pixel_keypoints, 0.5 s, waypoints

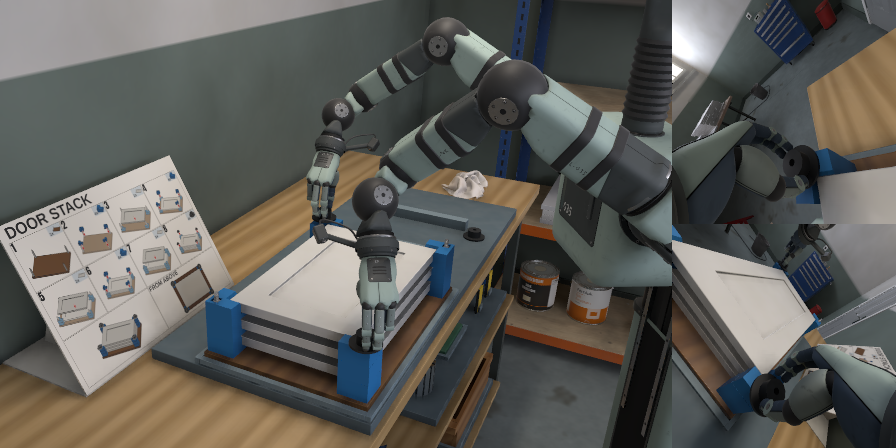R -23 -33 1442, -4 91 41, -34 38 -86, 33, tips 13 16 104, 20 61 105, 5 62 105, -8 34 55. L 49 165 1017, -3 92 40, -8 -40 91, 34, tips 13 -15 104, 20 -62 105, 5 -62 105, -9 -34 55. Base. Camera 716, 3 -91 -41

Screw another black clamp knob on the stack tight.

R490395502489472495488480508t501516497i499491498m500491498r500500498 L536555501528655489535670513t501479495i499510498m500510497r500500498 B500500500
